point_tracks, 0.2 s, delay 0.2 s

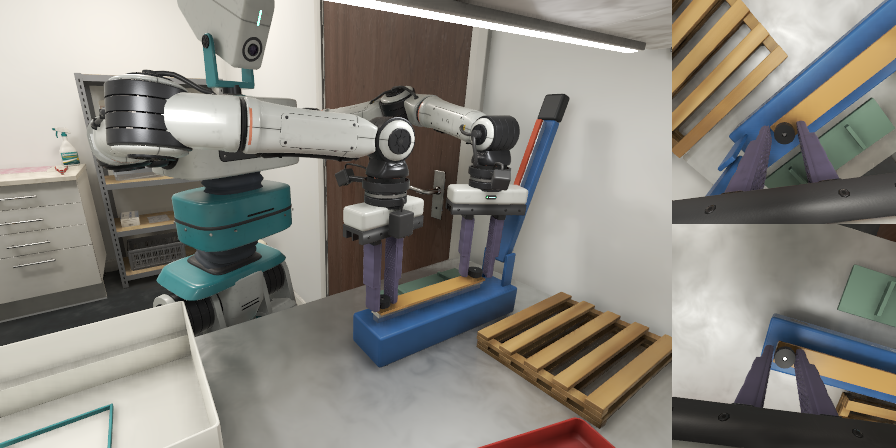R 77 124 563, 1 95 31, 80 -20 56, 30. L 275 89 665, 1 95 31, -100 -1 5, 36. Base. Camera 398, -1 -95 -31
0: (383.2, 229.6, 0.526)
1: (369.8, 302.3, 0.549)
2: (391.4, 292.7, 0.578)
10: (482.7, 209.8, 0.627)
11: (460.3, 268.1, 0.666)
12: (489.2, 268.6, 0.663)
base: (0.000, 0.000, 0.000)

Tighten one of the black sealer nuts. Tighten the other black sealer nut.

0: (383.5, 229.3, 0.527)
1: (369.5, 297.6, 0.563)
2: (393.1, 296.6, 0.565)
10: (482.2, 209.9, 0.627)
11: (464.1, 265.9, 0.676)
12: (484.9, 271.1, 0.653)
